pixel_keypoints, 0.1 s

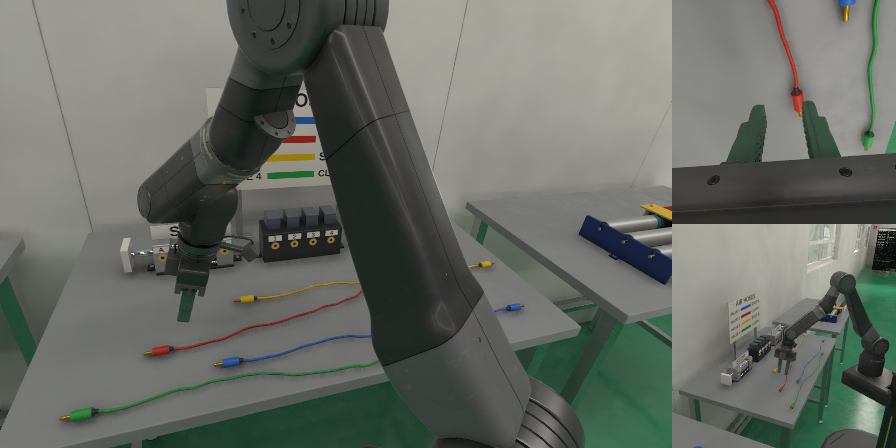R -273 152 694, -32 86 40, 22 48 -85, 32. Base. Camera 1423, 7 -88 -47

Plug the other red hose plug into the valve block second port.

R340560479330630475329660475 B500500500
